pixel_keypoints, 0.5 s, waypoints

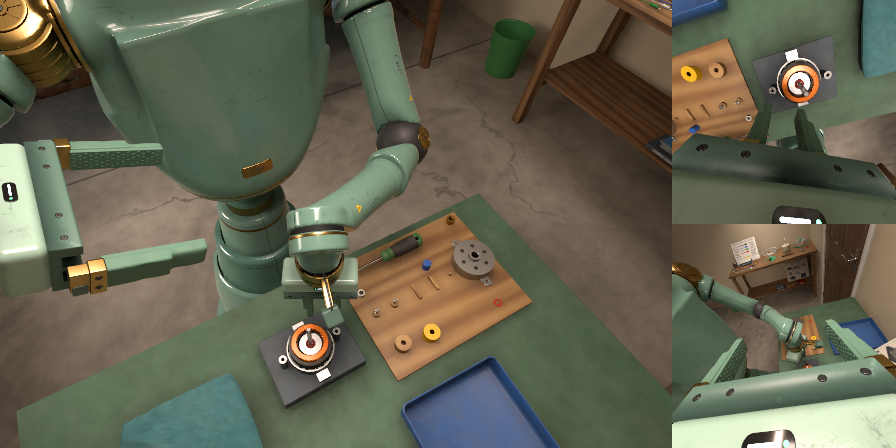R -147 -21 363, 79 -15 60, 49 73 -47, 110. L -22 143 704, 1 64 77, -100 0 1, 32. Base. Camera 820, 0 -57 -82

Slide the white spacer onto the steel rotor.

R157490500311391500356547500 L528520727511586680539588680 B500500500
